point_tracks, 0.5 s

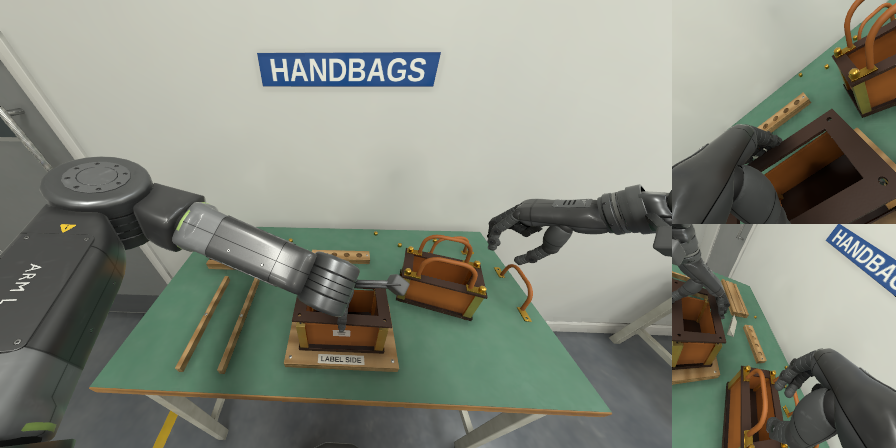R 329 50 428, -12 70 71, -66 -58 47, 31, tips 15 23 125, 24 70 126, 6 69 125, -10 40 66, -21 39 59. L 15 169 513, 3 78 62, -5 62 -78, 96, tips 15 22 118, 21 -108 123, 4 -106 125, -12 -106 122, -27 -100 105. Base. Camera 1404, 0 -79 -61
0: (558.9, 201.0, 0.343)
1: (521.4, 258.1, 0.416)
2: (493.9, 240.8, 0.440)
3: (0.015, 0.023, 0.125)
4: (0.024, 0.070, 0.126)
5: (0.006, 0.069, 0.125)
6: (-0.010, 0.040, 0.066)
7: (-0.021, 0.039, 0.059)
10: (341.2, 261.5, 0.438)
11: (341.0, 321.3, 0.467)
12: (342.2, 276.4, 0.558)
13: (0.015, 0.022, 0.118)
14: (0.021, -0.108, 0.123)
15: (0.004, -0.106, 0.125)
16: (-0.012, -0.106, 0.122)
17: (-0.027, -0.100, 0.105)
base: (0.000, 0.000, 0.000)

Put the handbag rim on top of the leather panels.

0: (558.8, 201.0, 0.343)
1: (521.3, 258.0, 0.416)
2: (493.8, 240.8, 0.440)
4: (0.023, 0.070, 0.126)
5: (0.006, 0.070, 0.125)
7: (-0.021, 0.040, 0.059)
10: (339.4, 262.0, 0.439)
11: (341.0, 320.7, 0.472)
12: (342.6, 275.4, 0.560)
13: (0.012, 0.013, 0.120)
14: (0.021, -0.098, 0.126)
15: (0.004, -0.102, 0.126)
16: (-0.012, -0.102, 0.123)
17: (-0.027, -0.101, 0.104)
